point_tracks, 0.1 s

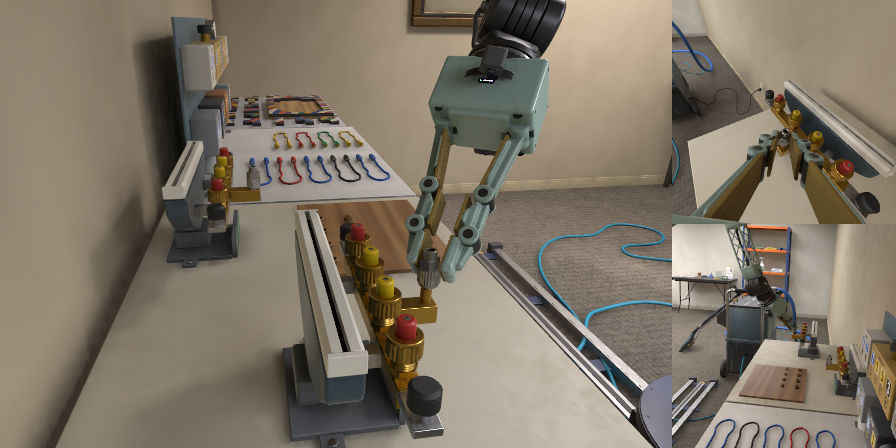R 107 31 508, -38 87 -32, -86 -20 47, 22. Base. Camera 379, 1 -92 -39
0: (468.6, 159.3, 0.547)
1: (455.0, 256.8, 0.498)
2: (417.1, 247.6, 0.518)
base: (0.000, 0.000, 0.000)

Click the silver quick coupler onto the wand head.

0: (468.1, 163.5, 0.548)
1: (450.8, 260.3, 0.501)
2: (420.1, 252.7, 0.518)
